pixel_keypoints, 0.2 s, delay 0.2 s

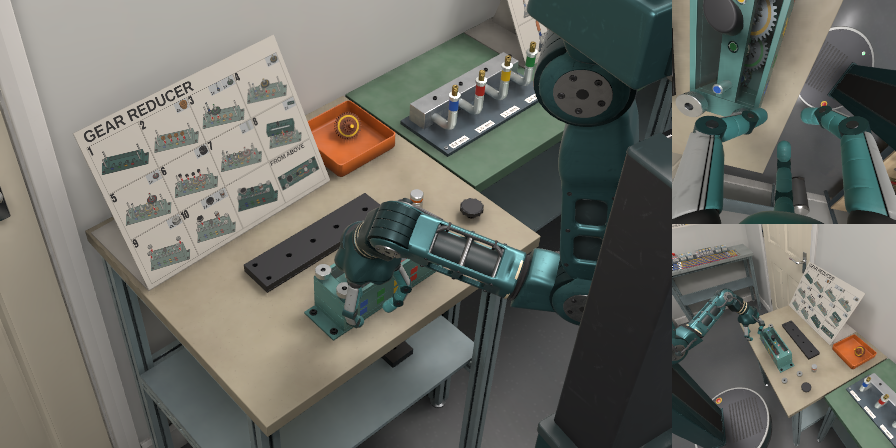R 50 128 1496, 2 71 71, 52 60 -61, 46, tips 0 -31 152, 27 16 152, -27 16 152. Base. Camera 1243, -1 -71 -71

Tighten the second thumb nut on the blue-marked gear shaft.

R509538503499597501519633504t500502500i500500500m500500500 B500500502
